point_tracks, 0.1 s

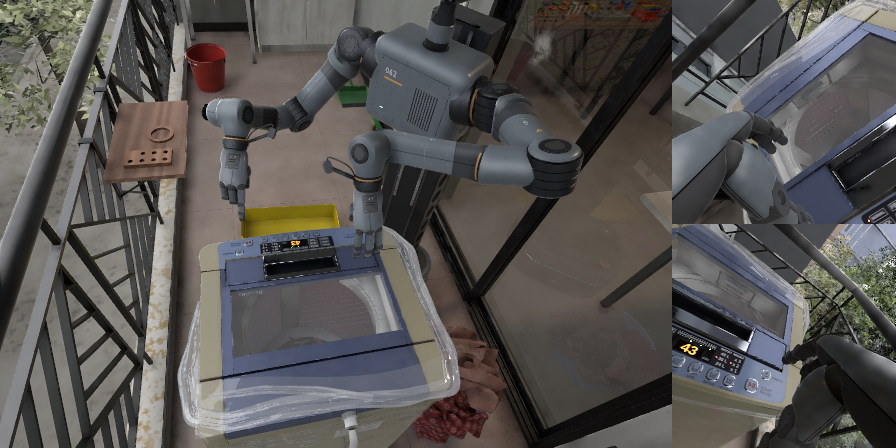R -252 -65 1052, -9 66 74, -5 74 -67, 71, tips 17 -13 122, 29 106 124, 6 44 75, -13 40 67. L 50 27 969, -12 48 87, -18 -87 46, 84, tips 17 4 123, 28 -97 125, 6 -97 124, -17 -97 121. Base. Camera 1770, 9 -63 -77
0: (236.4, 164.0, 0.963)
1: (244.1, 187.1, 1.082)
2: (236.9, 211.1, 1.022)
3: (0.017, -0.013, 0.122)
4: (0.029, 0.106, 0.124)
5: (0.006, 0.044, 0.075)
6: (-0.013, 0.040, 0.067)
10: (364.3, 208.8, 0.865)
11: (351.2, 215.7, 0.993)
12: (359.8, 253.1, 0.945)
13: (0.017, 0.004, 0.123)
14: (0.028, -0.097, 0.125)
15: (0.006, -0.097, 0.124)
16: (-0.017, -0.097, 0.121)
base: (0.000, 0.000, 0.000)

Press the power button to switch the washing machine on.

0: (238.7, 152.4, 0.951)
1: (246.5, 177.0, 1.071)
2: (239.3, 200.6, 1.011)
4: (0.029, 0.105, 0.124)
5: (0.006, 0.043, 0.075)
6: (-0.013, 0.040, 0.068)
10: (364.1, 209.0, 0.865)
11: (351.1, 216.0, 0.993)
12: (359.6, 253.2, 0.946)
14: (0.028, -0.097, 0.124)
base: (0.000, 0.000, -0.001)
